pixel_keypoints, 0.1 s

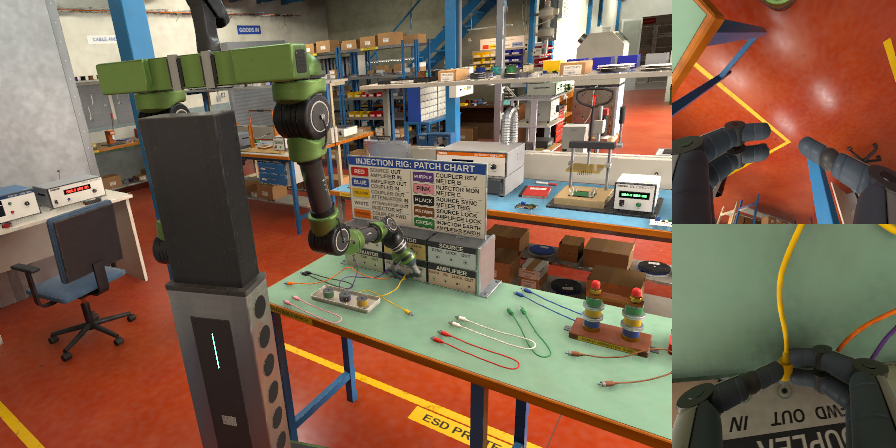R 268 211 1790, 14 80 58, -86 -19 47, 4, tips 0 -9 126, 12 12 130, -12 12 131. L -456 163 1870, 5 82 57, -99 11 -8, 26, tips 0 22 129, 12 -21 131, -12 -21 131. Base. Camera 838, -9 -94 -33

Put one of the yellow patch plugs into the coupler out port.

R568542505570579504567578501t500512492i500488493m500485491 L381523500t500499500i500500500m500500500 B500500500
